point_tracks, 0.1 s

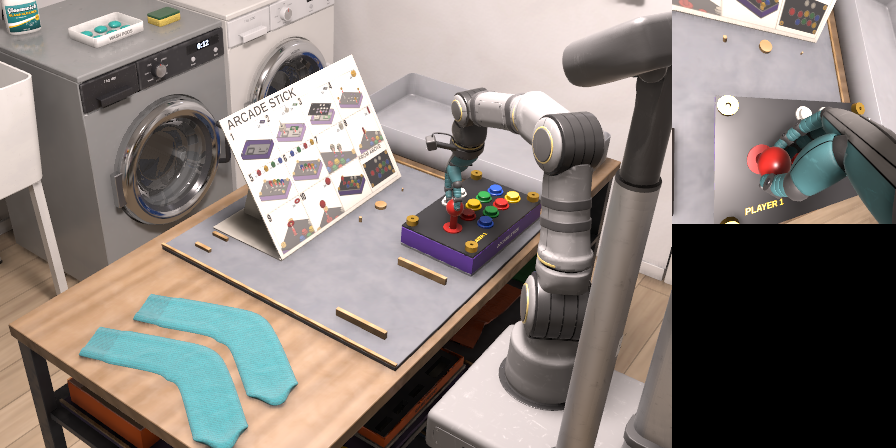R 235 -39 1698, 1 99 12, -5 -12 99, 28, tips 12 20 105, 18 60 105, 3 60 105. Base. Camera 1023, 1 -83 -55
0: (454.0, 142.2, 1.684)
1: (456.3, 204.3, 1.674)
2: (451.6, 202.0, 1.721)
3: (0.012, 0.020, 0.105)
4: (0.018, 0.060, 0.105)
5: (0.003, 0.060, 0.105)
base: (0.000, 0.000, 0.000)

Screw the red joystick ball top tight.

0: (470.9, 144.3, 1.677)
1: (452.1, 203.5, 1.682)
2: (457.5, 203.1, 1.712)
3: (0.014, 0.026, 0.104)
4: (0.017, 0.054, 0.104)
5: (0.003, 0.059, 0.105)
